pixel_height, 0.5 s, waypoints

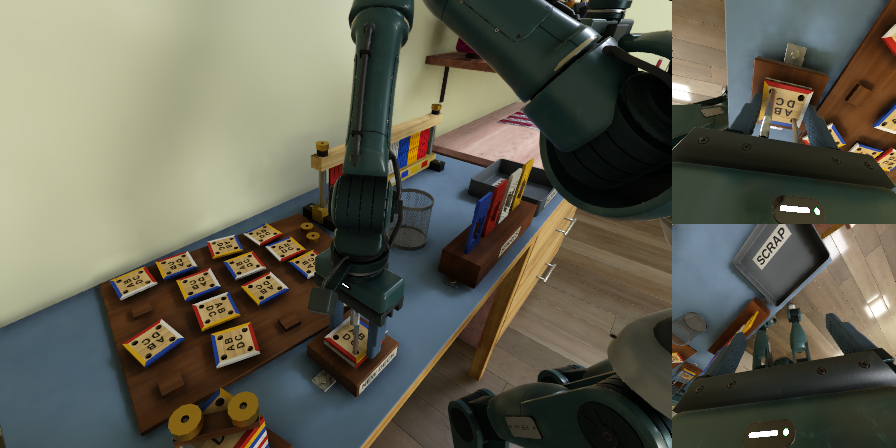R 518 138 782, 0 100 0, 96 0 29, 110. L 32 393 332, 0 100 -1, -73 1 68, 58. Base. Camera 439, 1 53 84, 100 -2 0

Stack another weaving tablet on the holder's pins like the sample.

R578084302 L354326060500500500515 B500500500
